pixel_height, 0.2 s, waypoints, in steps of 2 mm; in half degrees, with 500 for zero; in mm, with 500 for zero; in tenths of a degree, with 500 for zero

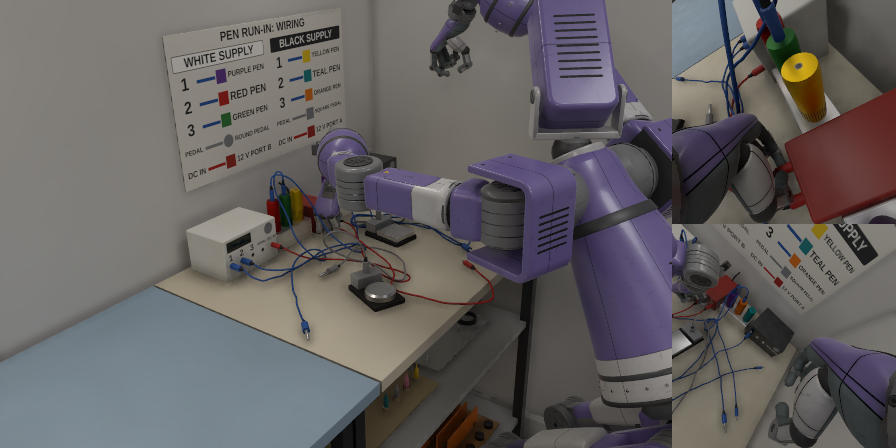R 280 298 1573, 34 94 -5, -74 30 60, 13, tips 17 27 106, 18 67 107, 6 43 74, -10 40 66. L -39 639 1451, 15 93 34, 48 -37 79, 0, tips 16 -37 105, 19 -56 108, 6 -45 62, -10 -43 56. Base. Camera 1456, -2 40 92, 100 5 0

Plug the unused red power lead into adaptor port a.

R454075579500500500501t500500500i500500500m500500500r500500500 L330227408500500500500t504480487i504520485m500500500r500500500 B500500500
